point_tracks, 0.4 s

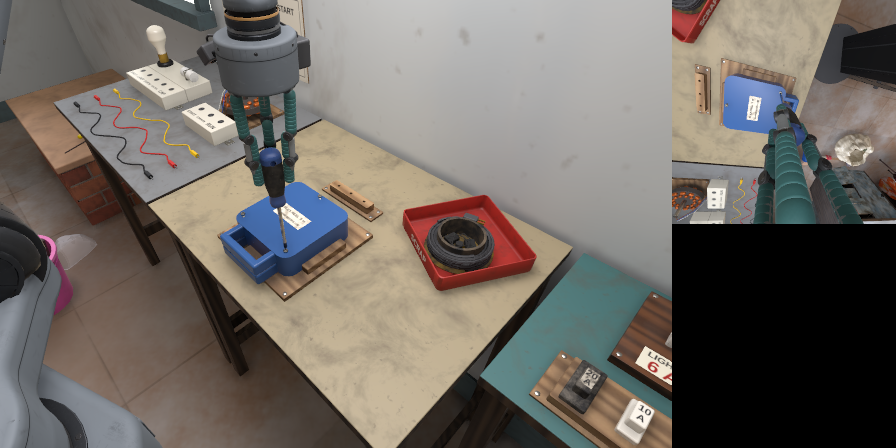R -96 -83 619, 1 74 67, 17 66 -73, 37. Base. Camera 594, -4 -73 -68
0: (262.0, 93.8, 0.538)
1: (271.0, 158.9, 0.639)
2: (273.3, 179.7, 0.598)
base: (0.000, 0.000, 0.000)

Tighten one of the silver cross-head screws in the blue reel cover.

0: (255.9, 95.4, 0.537)
1: (262.8, 169.4, 0.619)
2: (273.8, 172.5, 0.612)
